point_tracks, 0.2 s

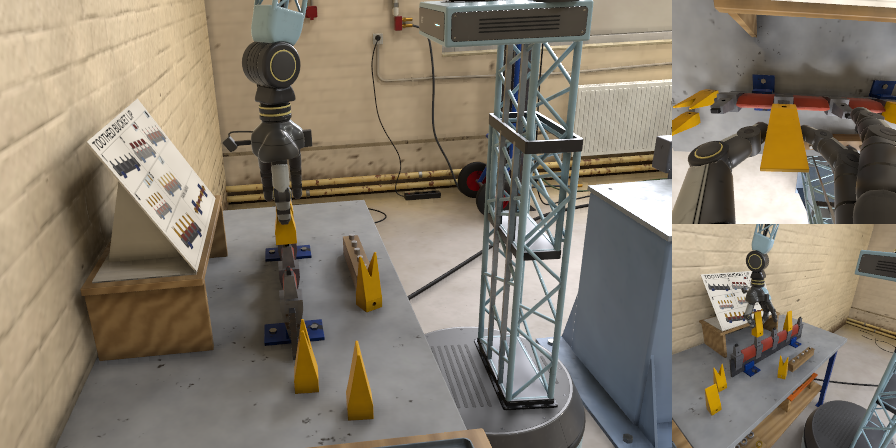R -104 -33 1183, 5 92 38, -10 -37 92, 35, tips 0 -30 175, 30 96 176, 0 28 177, -30 98 176. Camera 660, -4 -93 -37
0: (277.5, 147.4, 1.138)
1: (282.9, 211.1, 1.158)
2: (282.4, 201.4, 1.209)
3: (0.000, -0.030, 0.175)
4: (0.030, 0.096, 0.176)
5: (0.000, 0.028, 0.177)
6: (-0.030, 0.098, 0.176)

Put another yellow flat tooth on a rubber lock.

0: (277.3, 150.2, 1.139)
1: (283.0, 212.4, 1.166)
2: (282.6, 205.1, 1.204)
3: (0.000, -0.004, 0.166)
4: (0.030, 0.095, 0.176)
5: (0.000, -0.012, 0.159)
6: (-0.030, 0.097, 0.176)
